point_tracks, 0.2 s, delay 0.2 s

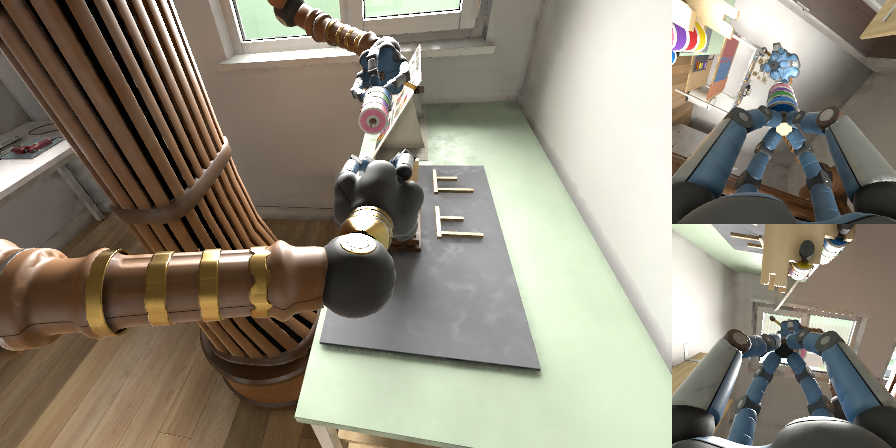R 87 -83 555, 24 -47 85, -81 -58 -9, 20, tips 0 -19 179, 19 0 179, 0 20 178, -20 0 179. L 93 -291 708, -17 69 -71, 92 -16 -37, 16, tips 0 17 178, 17 0 178, 0 -18 178, -18 0 179. Base. Camera 602, -11 -74 -66
0: (375.5, 204.7, 0.454)
1: (394.0, 182.1, 0.557)
2: (376.0, 168.5, 0.554)
3: (0.000, -0.019, 0.179)
4: (0.019, 0.000, 0.179)
5: (0.000, 0.020, 0.178)
6: (-0.020, 0.000, 0.179)
10: (380.8, 72.6, 0.793)
11: (384.9, 89.2, 0.702)
12: (369.4, 94.1, 0.715)
13: (0.000, 0.017, 0.178)
14: (0.017, 0.000, 0.178)
15: (0.000, -0.018, 0.178)
16: (-0.018, 0.000, 0.179)
base: (0.000, 0.000, 0.000)

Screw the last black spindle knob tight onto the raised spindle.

0: (362.8, 182.2, 0.489)
1: (376.2, 144.3, 0.574)
2: (364.5, 137.6, 0.569)
3: (0.000, -0.007, 0.172)
4: (-0.001, 0.000, 0.169)
5: (0.000, 0.004, 0.169)
6: (-0.001, -0.002, 0.169)
10: (380.7, 72.8, 0.794)
11: (381.7, 90.1, 0.705)
12: (372.4, 93.1, 0.712)
13: (-0.001, 0.001, 0.169)
14: (-0.006, 0.002, 0.164)
15: (0.000, 0.001, 0.167)
16: (0.006, 0.000, 0.164)
